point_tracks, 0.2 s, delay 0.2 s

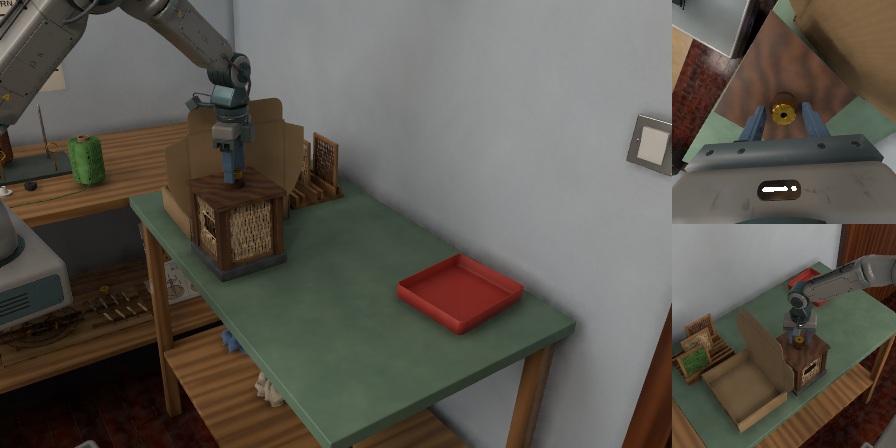R -222 -113 1305, -3 88 47, 20 -46 87, 52. Base. Camera 720, 3 -89 -46
0: (230.7, 118.2, 1.248)
1: (227.7, 177.6, 1.273)
2: (239.1, 165.0, 1.336)
base: (0.000, 0.000, 0.000)

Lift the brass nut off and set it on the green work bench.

0: (230.4, 118.2, 1.247)
1: (229.9, 174.8, 1.286)
2: (236.5, 167.6, 1.321)
